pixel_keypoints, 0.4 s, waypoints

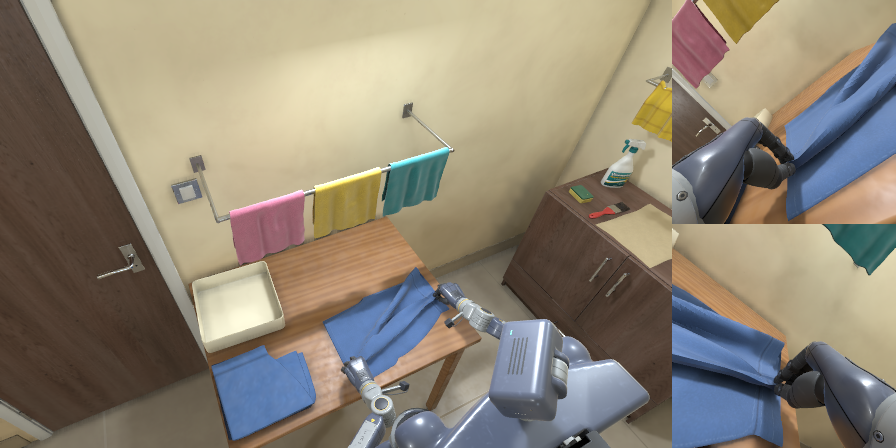R 404 287 1588, -21 27 94, -37 -91 18, 0, tips 15 42 125, 22 54 127, 3 50 125, -12 47 121, -28 49 110. L 66 496 1384, -21 28 94, 37 91 -18, 0, tips 16 -36 125, 21 -51 126, 9 -51 126, -12 -47 122, -28 -49 109. Base. Camera 2159, 0 -70 -72

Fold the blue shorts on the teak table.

R614601500601610500599603500t505537479i497475488m502491494r500500500l500501500 L528716500519717500517708500t505460479i498524488m496513493r500500500l500500500 B500500500
